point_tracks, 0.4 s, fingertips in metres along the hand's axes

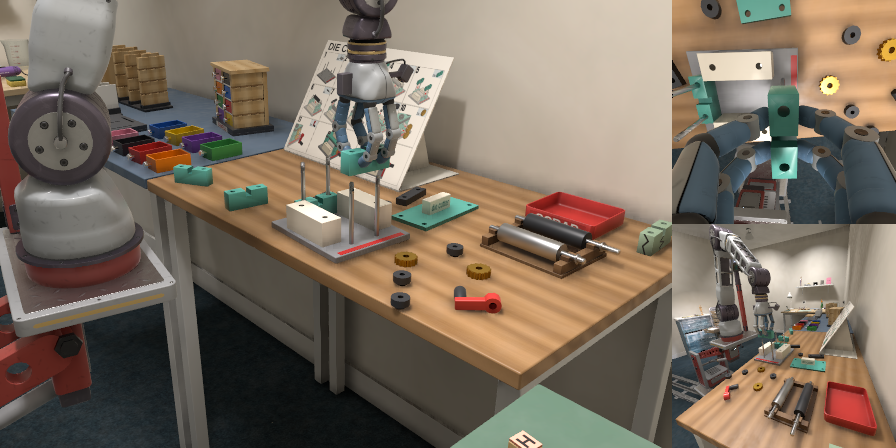R 48 -112 1046, 1 92 38, 60 30 -74, 17, tips 18 -16 146, 18 17 146, -18 16 146, -18 -17 145. Base. Camera 1279, 0 -92 -38
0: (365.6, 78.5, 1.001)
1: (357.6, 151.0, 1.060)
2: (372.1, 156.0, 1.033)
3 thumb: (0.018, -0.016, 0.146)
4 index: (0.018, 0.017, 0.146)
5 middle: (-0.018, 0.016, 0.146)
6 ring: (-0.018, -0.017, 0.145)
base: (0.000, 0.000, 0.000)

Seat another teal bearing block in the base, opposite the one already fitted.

0: (365.0, 79.8, 1.002)
1: (360.0, 153.1, 1.056)
2: (368.7, 156.0, 1.040)
3 thumb: (0.018, 0.016, 0.127)
4 index: (0.018, -0.029, 0.115)
5 middle: (-0.018, -0.029, 0.114)
6 ring: (-0.018, 0.027, 0.116)
